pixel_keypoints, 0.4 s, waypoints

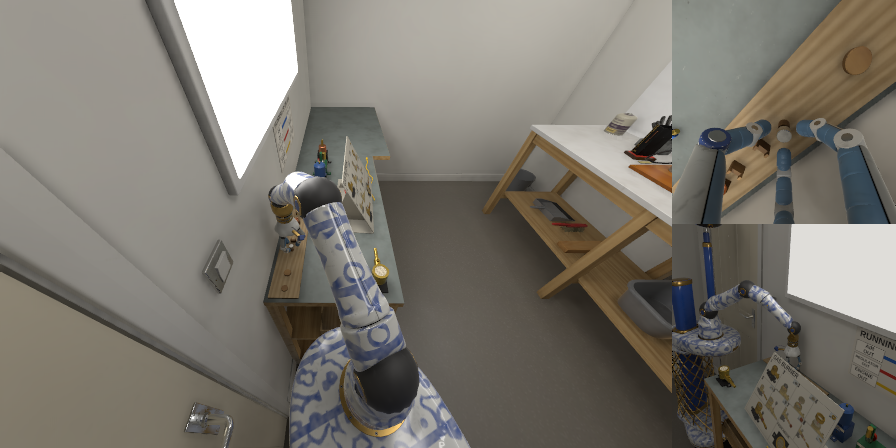R -185 85 919, 0 70 71, -97 17 -17, 34, tips 0 -25 146, 21 13 146, -22 13 146. Base. Camera 758, 0 -70 -71

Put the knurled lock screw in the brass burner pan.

R450500503460528502450531504t500505500i496497500m504498500 B500500500
